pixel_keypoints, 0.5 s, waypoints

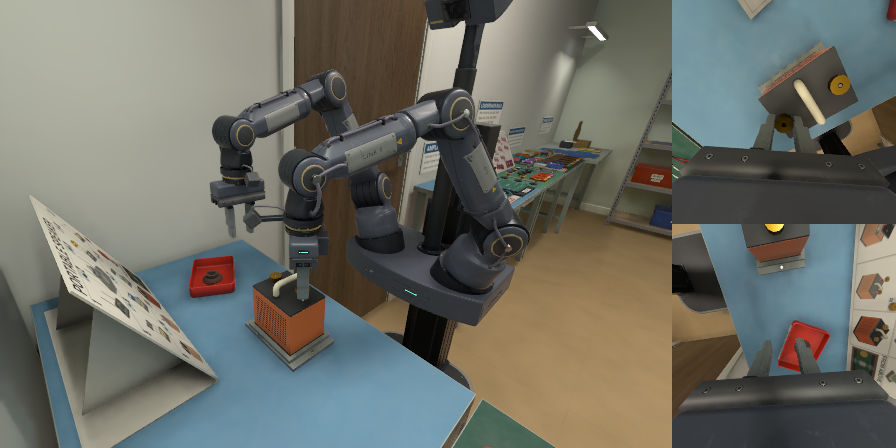R -227 13 749, -5 92 40, -75 23 -62, 34. L -64 121 599, -5 92 40, -10 -40 91, 25. Base. Camera 499, 6 -92 -40

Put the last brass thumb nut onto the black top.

R401434500 L467513504466588499466606509 B500500500
